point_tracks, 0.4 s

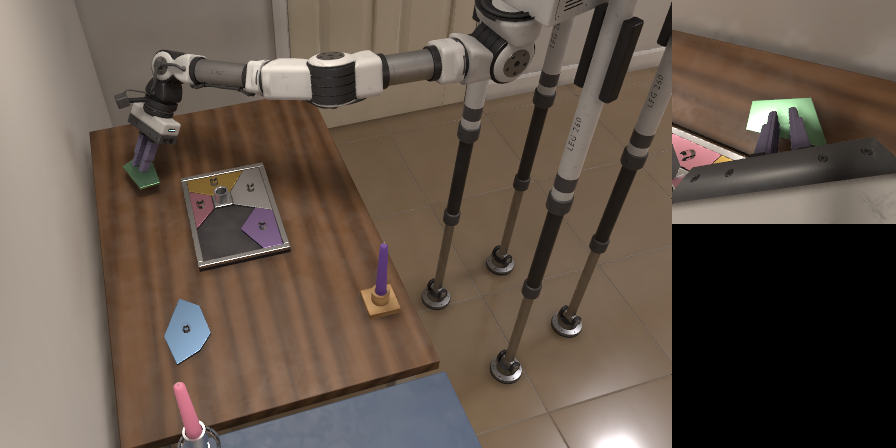R -423 -130 1477, -38 87 33, -72 -50 48, 15. Base. Camera 1030, 0 -69 -73
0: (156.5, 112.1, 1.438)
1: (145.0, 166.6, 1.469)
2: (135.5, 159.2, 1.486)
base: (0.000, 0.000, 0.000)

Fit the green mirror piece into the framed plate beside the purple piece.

0: (182.3, 121.9, 1.349)
1: (159.5, 170.3, 1.400)
2: (157.8, 164.2, 1.413)
